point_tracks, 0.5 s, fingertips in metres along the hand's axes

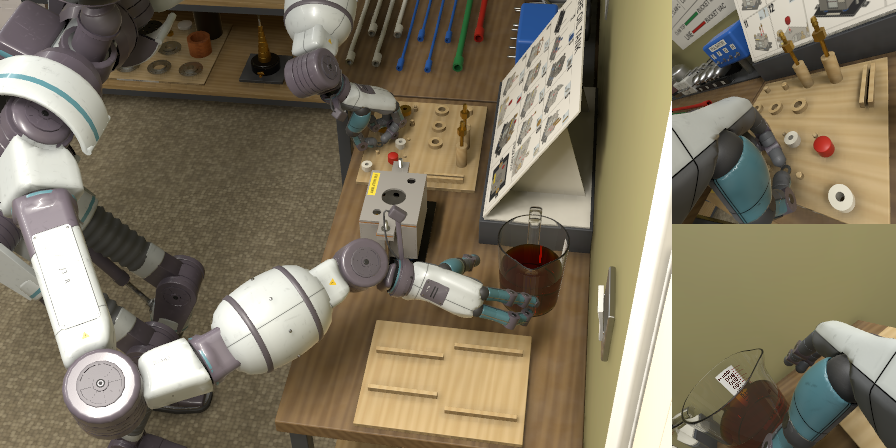R 276 100 1731, 73 -5 68, 60 52 -61, 116, tips 22 -11 153, 30 126 155, 6 126 154. L 89 -168 2139, 10 70 70, -87 40 -28, 0, tips 24 -43 133, 27 -72 135, 9 -54 86. Base. Camera 2238, -7 -71 -70
0: (451.7, 288.7, 1.649)
1: (470.8, 260.3, 1.772)
2: (526.9, 305.5, 1.689)
3 thumb: (0.022, -0.011, 0.153)
4 index: (0.030, 0.126, 0.155)
5 middle: (0.006, 0.126, 0.154)
10: (373.0, 97.3, 2.054)
11: (373.3, 144.4, 2.136)
12: (381.5, 140.7, 2.142)
13 thumb: (0.024, -0.043, 0.133)
14 index: (0.027, -0.072, 0.135)
15 middle: (0.009, -0.054, 0.086)
base: (0.000, 0.000, 0.000)

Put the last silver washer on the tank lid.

0: (451.6, 288.7, 1.649)
1: (470.7, 260.2, 1.772)
2: (526.8, 305.5, 1.689)
3 thumb: (0.021, -0.010, 0.153)
4 index: (0.030, 0.127, 0.155)
5 middle: (0.006, 0.127, 0.154)
10: (372.7, 93.3, 2.047)
11: (372.9, 140.7, 2.129)
12: (381.2, 137.1, 2.134)
13 thumb: (0.024, -0.045, 0.132)
14 index: (0.027, -0.070, 0.135)
15 middle: (0.009, -0.055, 0.084)
